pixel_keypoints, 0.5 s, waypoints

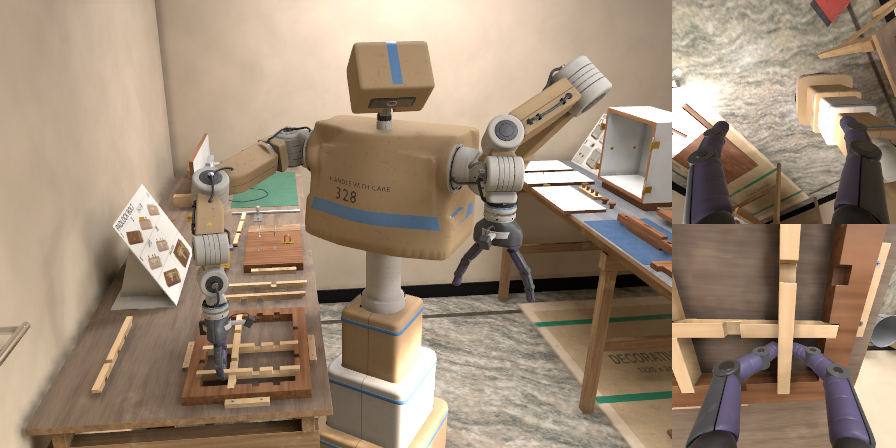R -270 351 1416, 5 96 28, 8 27 -96, 9, tips 0 -12 145, 0 13 146. L 314 126 1194, 1 94 35, -87 -17 47, 126, tips 0 75 146, 0 -74 147. Base. Camera 849, -1 -94 -35

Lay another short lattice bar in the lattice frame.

R381654497388718497387725503t500530482i500454465 L660509500620581500692604500 B500500500
